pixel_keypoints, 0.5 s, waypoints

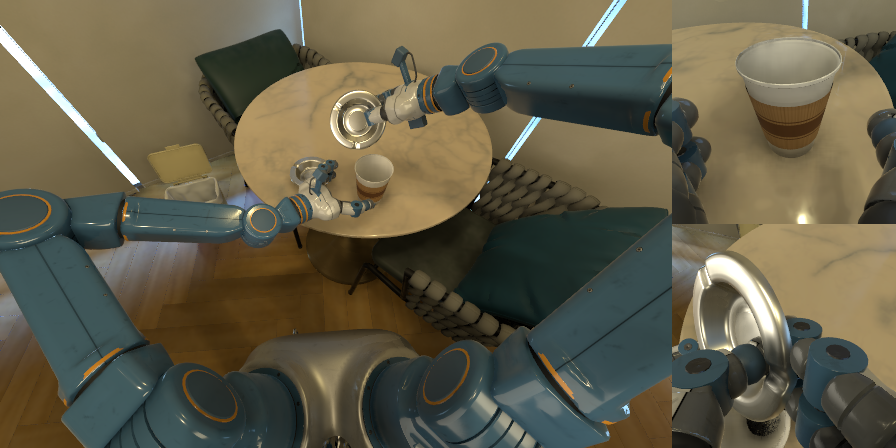R 86 -235 576, -63 -11 77, 66 -59 46, 0, tips 0 -15 114, 16 1 116, -17 1 116. L 24 -83 631, 77 -40 50, 62 66 -42, 106, tips 0 65 116, 15 -63 117, -15 -63 118. Camera 1331, 0 -54 -84

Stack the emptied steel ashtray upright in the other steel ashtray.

R551304610509352589515351594t500514491i499489492m502487490 L404448336480467352449402376t500500500i500499500m500499500
